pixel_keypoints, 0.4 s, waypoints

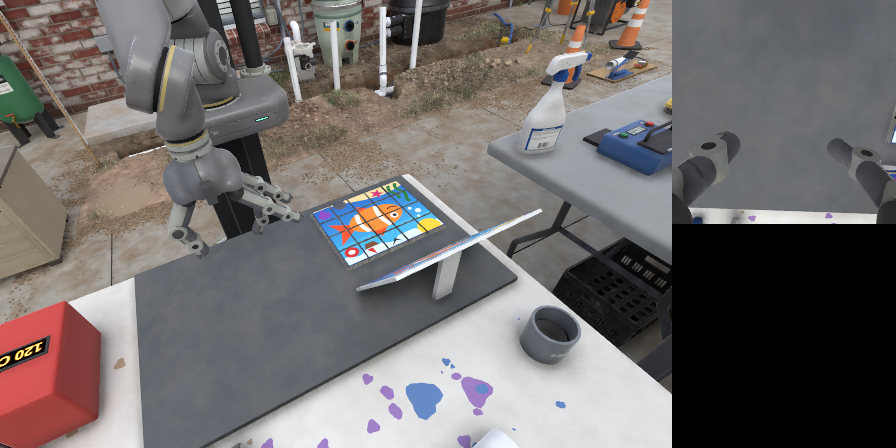R -193 21 614, 9 72 69, 89 -36 27, 80, tips 0 -53 176, 30 125 157, 0 51 178, -30 123 159. Base. Camera 590, -8 -72 -69

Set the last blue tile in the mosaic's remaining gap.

done
